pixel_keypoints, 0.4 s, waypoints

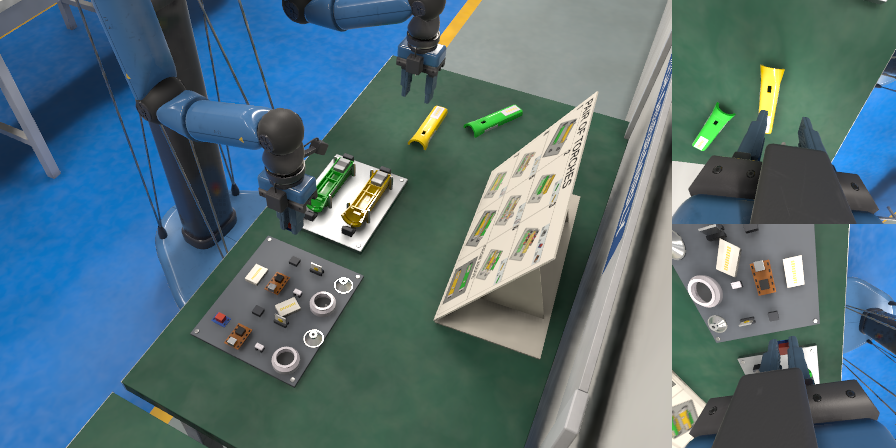R -84 -2 1137, 2 66 75, -87 -36 34, 15. L 186 -299 1367, 2 66 76, -88 -35 33, 46. Base. Camera 940, -2 -66 -75

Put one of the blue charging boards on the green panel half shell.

R485356586494427581481420579 L585234500567297500593309500 B500500500
